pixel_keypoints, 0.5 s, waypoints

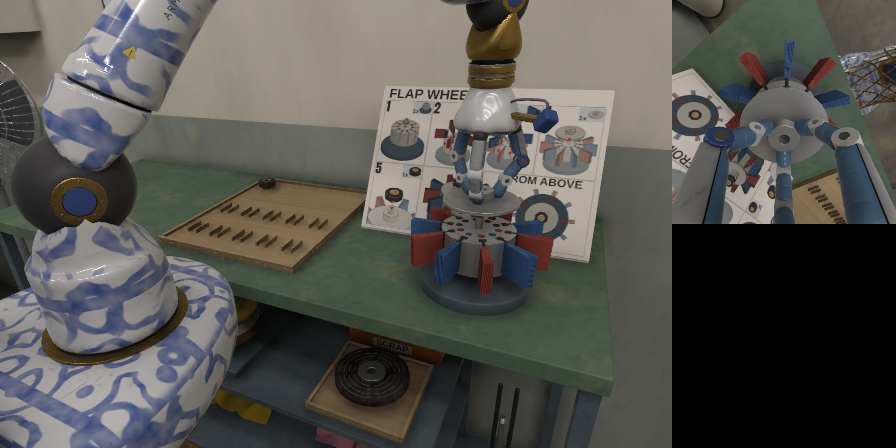R 216 -51 663, 6 90 42, -100 7 1, 29, tips 0 -22 146, 19 11 146, -20 11 146. Base. Camera 411, -5 -90 -43

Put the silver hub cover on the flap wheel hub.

R651336506656456505633458505t500516493i480490490m520487489 B500500500
